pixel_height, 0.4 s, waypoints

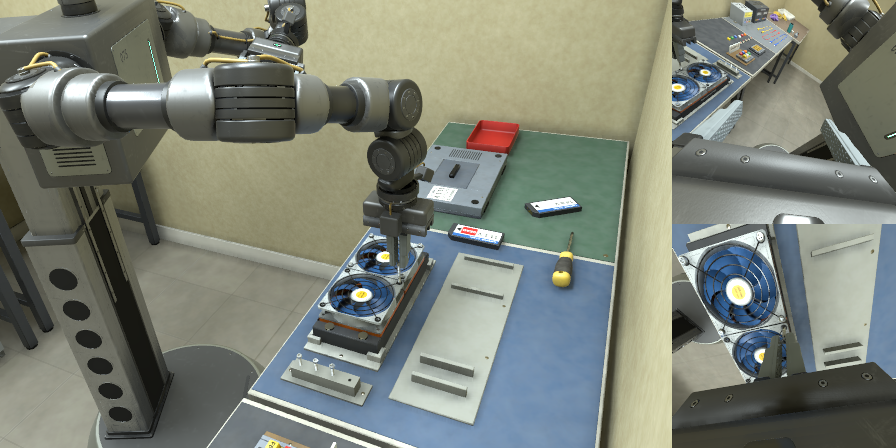R 70 597 804, 0 100 0, 90 0 -43, 8. L -184 381 1143, -30 38 -88, -95 -24 22, 110. Base. Camera 717, -4 54 84, 100 7 0

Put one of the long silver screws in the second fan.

R398262110500500500492 L260086336
